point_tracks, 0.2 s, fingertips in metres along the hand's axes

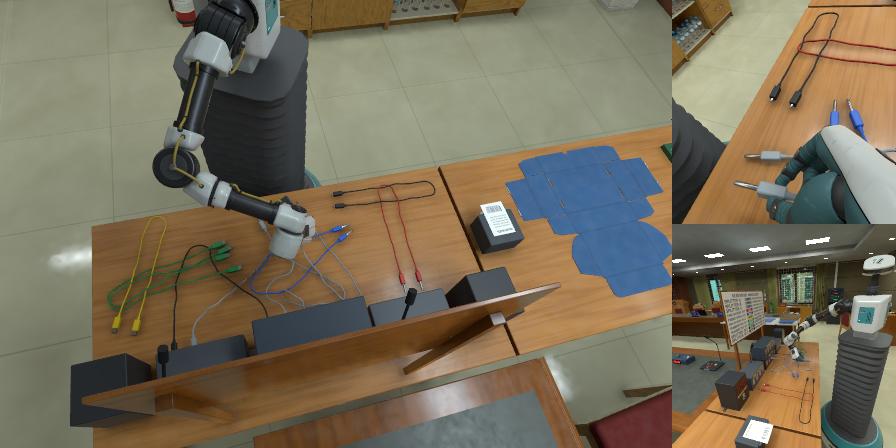R -135 -14 1293, -50 -17 85, 87 -13 48, 2, tips 16 35 124, 16 59 125, 7 45 63, -10 43 56, -22 41 51. Base. Camera 1231, 8 -45 -89
0: (308.3, 225.5, 1.191)
1: (287.4, 218.9, 1.288)
2: (294.1, 218.1, 1.299)
3 thumb: (0.016, 0.035, 0.124)
4 index: (0.016, 0.059, 0.125)
5 middle: (0.007, 0.045, 0.063)
6 ring: (-0.010, 0.043, 0.056)
7 little: (-0.022, 0.041, 0.051)
base: (0.000, 0.000, 0.000)

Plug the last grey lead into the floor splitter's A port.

0: (311.3, 229.7, 1.190)
1: (289.2, 221.1, 1.283)
2: (295.0, 221.4, 1.294)
3 thumb: (0.017, 0.044, 0.121)
4 index: (0.017, 0.050, 0.122)
6 ring: (-0.010, 0.042, 0.056)
